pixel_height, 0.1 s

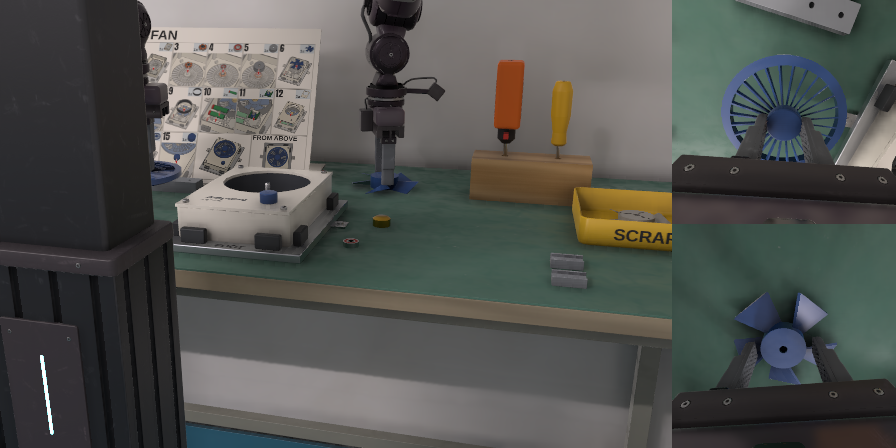R 86 313 1260, 0 100 0, 10 0 -99, 62. L -314 260 1113, 0 100 0, 100 0 -7, 37. Base. Camera 337, 0 31 95, 100 0 0

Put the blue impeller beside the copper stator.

R383172025500500500460 L133161078500500500490 B500500500
